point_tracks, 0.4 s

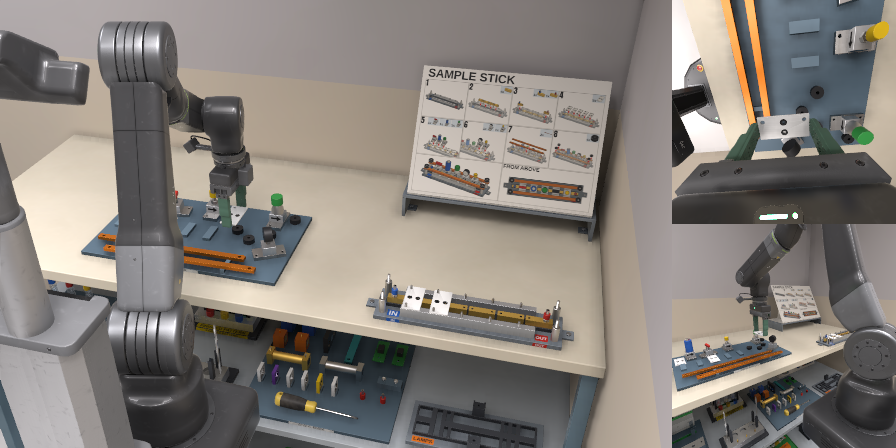R -219 -26 1558, 0 84 54, 27 -52 81, 71. Base. Camera 933, -1 -84 -54
0: (228.5, 161.2, 1.494)
1: (224.8, 221.7, 1.522)
2: (241.1, 200.2, 1.595)
base: (0.000, 0.000, 0.000)

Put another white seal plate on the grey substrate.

0: (280.1, 173.6, 1.451)
1: (276.6, 234.3, 1.484)
2: (289.2, 214.3, 1.549)
